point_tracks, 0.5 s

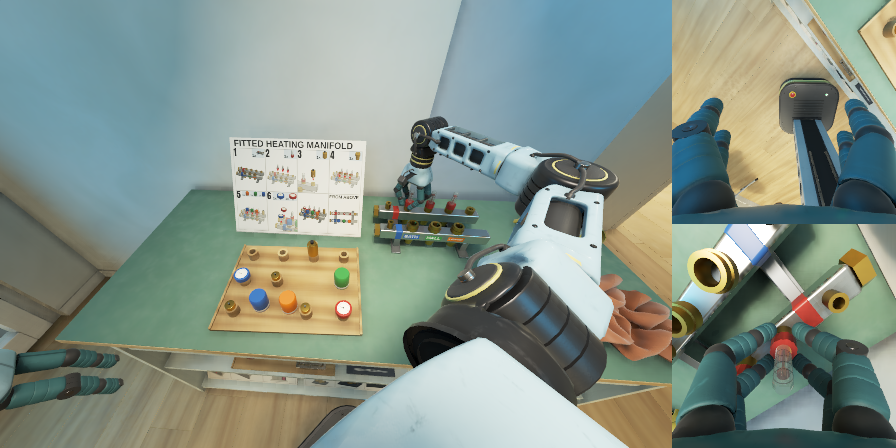R 235 -71 716, 0 73 69, -69 -50 53, 14, tips 18 -14 132, 19 15 131, -19 15 131, -19 -15 131. L -347 224 261, 0 72 69, 75 -46 48, 112, tips 19 66 131, 19 -66 131, -19 -66 131, -19 66 131. Base. Head -41 44. Camera 550, 0 -72 -69
0: (418.1, 167.0, 0.634)
1: (413.2, 203.1, 0.707)
2: (404.1, 198.4, 0.725)
3: (0.018, -0.014, 0.132)
4: (0.019, 0.015, 0.131)
5: (-0.019, 0.015, 0.131)
6: (-0.019, -0.015, 0.131)
10: (-101.6, 395.5, 0.178)
11: (107.0, 371.6, 0.292)
12: (-52.0, 471.0, 0.229)
13: (0.019, 0.066, 0.131)
14: (0.019, -0.066, 0.131)
15: (-0.019, -0.066, 0.131)
16: (-0.019, 0.066, 0.131)
base: (0.000, 0.000, 0.000)
head: (-0.720, 0.762)

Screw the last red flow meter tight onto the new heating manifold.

0: (418.0, 167.1, 0.634)
1: (413.7, 202.8, 0.709)
2: (403.5, 198.9, 0.724)
3: (0.018, -0.015, 0.132)
10: (-101.9, 395.7, 0.178)
11: (107.0, 371.5, 0.292)
12: (-52.0, 470.8, 0.229)
